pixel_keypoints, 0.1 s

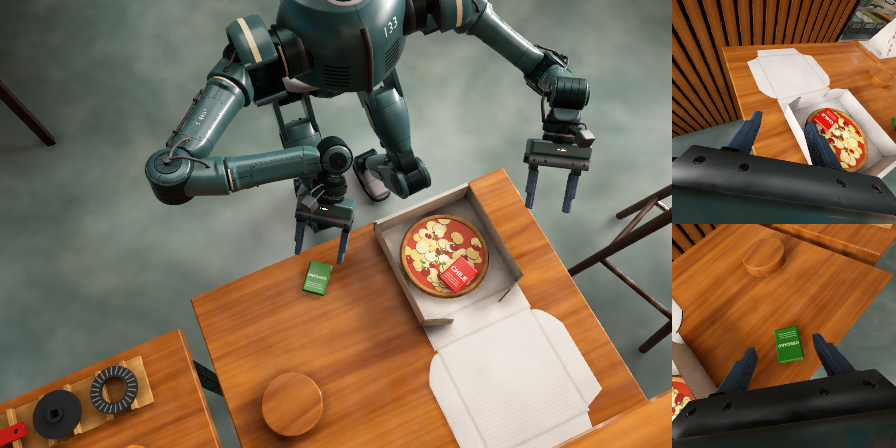R -33 58 1177, -15 91 40, -97 -22 13, 77. L 410 -38 1116, -10 97 20, -99 -12 8, 60. Base. Camera 1189, -3 -38 -92

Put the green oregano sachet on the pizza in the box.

R491464503506553503460537503 L721377500
